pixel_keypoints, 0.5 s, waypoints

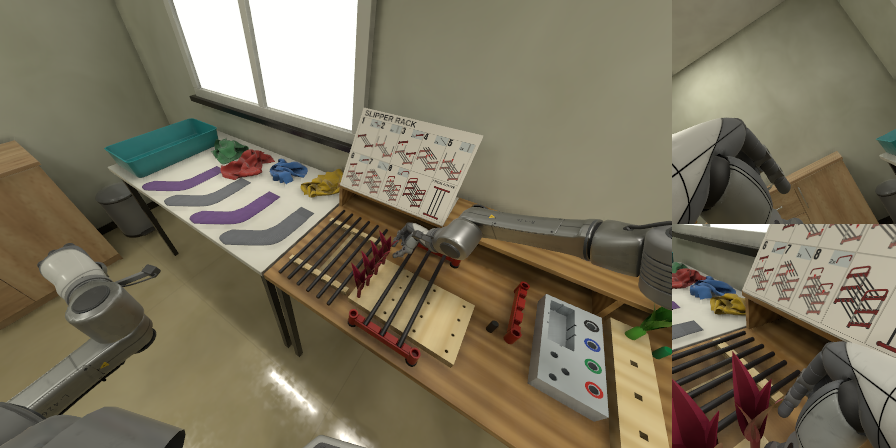R 190 80 809, -48 60 64, 10 -69 72, 14, tips 15 29 134, 16 73 135, 7 47 80, -11 43 71. L -554 91 566, -55 17 82, 63 73 27, 14, tips 15 -29 134, 17 -72 135, 7 -47 80, -11 -44 71. Base. Camera 716, 0 -73 -69

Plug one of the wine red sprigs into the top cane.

R578510521553546523553537515t500502500i499499500m500500500r500501500 L237555500259565499247552502t500500500i500500500m500500500r500501500 B500500500
